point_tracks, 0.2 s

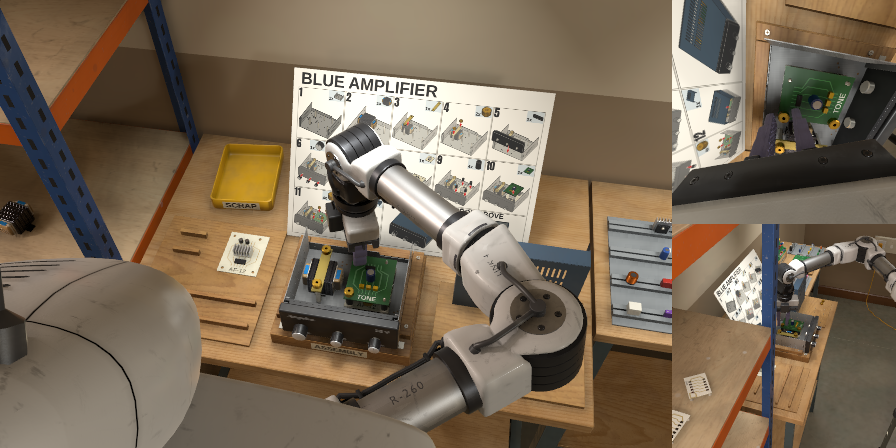R 35 43 1092, 4 63 78, 18 76 -63, 23. Base. Camera 961, -4 -63 -77
0: (355.3, 201.3, 0.999)
1: (354.2, 239.6, 1.106)
2: (359.4, 260.2, 1.079)
base: (0.000, 0.000, 0.000)

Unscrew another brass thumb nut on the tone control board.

0: (355.2, 201.1, 0.999)
1: (360.9, 239.7, 1.105)
2: (352.5, 259.7, 1.080)
